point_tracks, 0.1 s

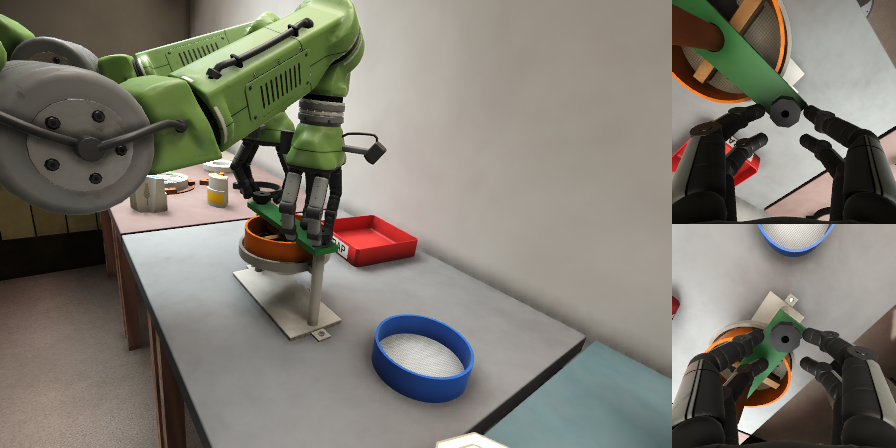R -36 7 522, -11 93 34, -26 31 -92, 40, tips 18 -28 146, 18 28 146, -18 26 146, -18 -27 146. L -132 -61 677, -11 93 34, -98 -16 12, 41, tips 18 28 146, 18 -28 146, -18 -26 146, -18 27 146. Base. Camera 355, 11 -93 -34
0: (317.5, 144.8, 0.481)
1: (316.3, 221.7, 0.549)
2: (302.9, 235.0, 0.494)
3: (0.018, -0.028, 0.146)
4: (0.018, 0.028, 0.146)
5: (-0.018, 0.026, 0.146)
6: (-0.018, -0.027, 0.146)
10: (267.8, 125.6, 0.636)
11: (249.7, 188.5, 0.681)
12: (280.4, 193.2, 0.674)
13: (0.018, 0.028, 0.146)
14: (0.018, -0.028, 0.146)
15: (-0.018, -0.026, 0.146)
16: (-0.018, 0.027, 0.146)
base: (0.000, 0.000, 0.000)

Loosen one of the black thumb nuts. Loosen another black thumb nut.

0: (320.6, 144.8, 0.488)
1: (326.8, 223.0, 0.551)
2: (297.7, 231.0, 0.507)
3: (0.018, -0.029, 0.146)
4: (0.018, 0.028, 0.147)
5: (-0.018, 0.027, 0.146)
10: (272.0, 126.1, 0.633)
11: (257.8, 187.8, 0.690)
12: (280.2, 195.5, 0.658)
15: (-0.018, -0.027, 0.146)
16: (-0.018, 0.028, 0.147)
